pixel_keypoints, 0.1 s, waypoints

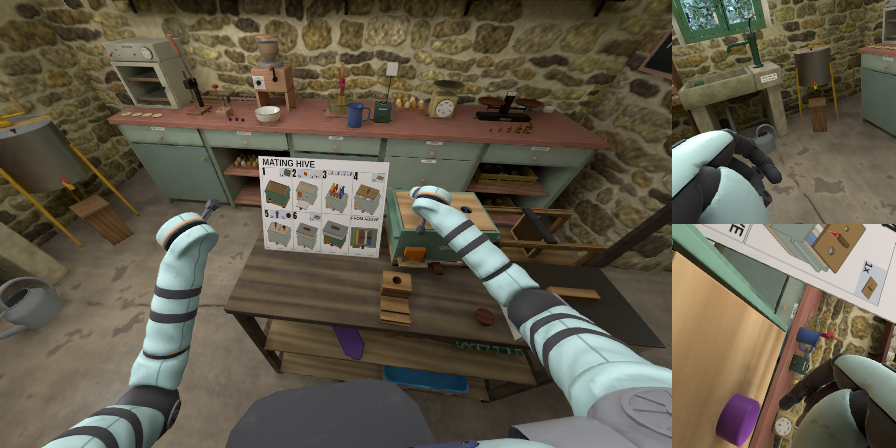R 294 -77 735, 69 11 71, -53 -60 61, 31, tips 13 9 104, 12 69 105, 5 36 62. L -355 34 578, -1 18 98, 99 10 -1, 23, tips 14 -14 91, 14 -64 91, 5 -36 62. Base. Head -6 45. Camera 1567, 0 -71 -71

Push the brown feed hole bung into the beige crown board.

R573448488598467485583452493t499500500i500500500m500500500 L325509500370520500351517500t500500500i499499501m500500500 B500501500 E500498
